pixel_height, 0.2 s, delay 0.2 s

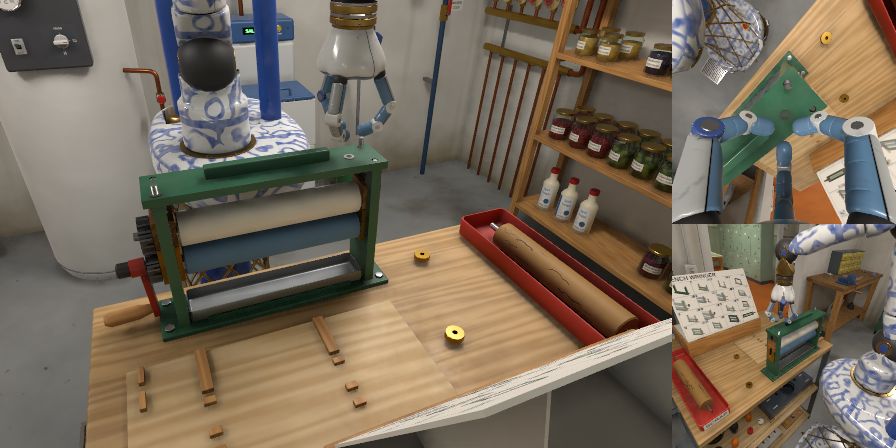R 23 248 620, 0 100 0, 60 0 -80, 23, tips 0 -20 132, 17 9 132, -17 10 132. Base. Camera 519, 1 54 84, 100 -2 0

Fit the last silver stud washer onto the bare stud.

R348149248i500500500m500500500 B500500500
